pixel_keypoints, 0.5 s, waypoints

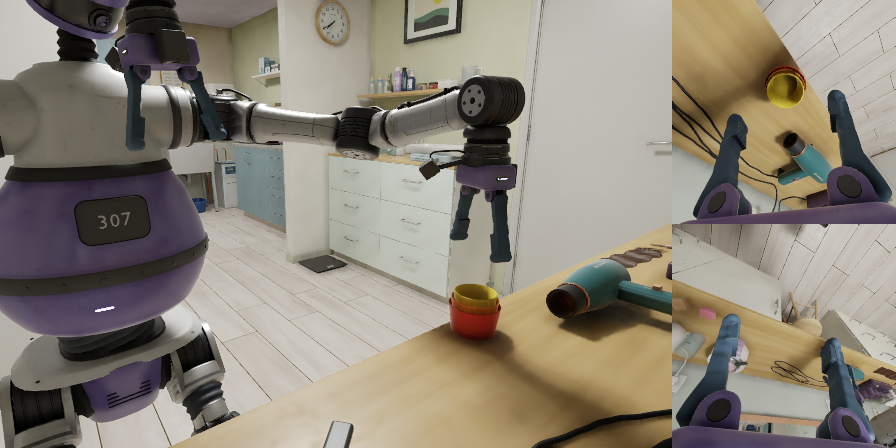R -209 -117 539, 15 97 21, 67 -26 69, 100. L 219 29 624, 0 97 24, -23 -24 94, 100. Camera 333, -1 -97 -25

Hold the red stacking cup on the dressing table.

R357389449388542418432486471 L646436510619533510663570512
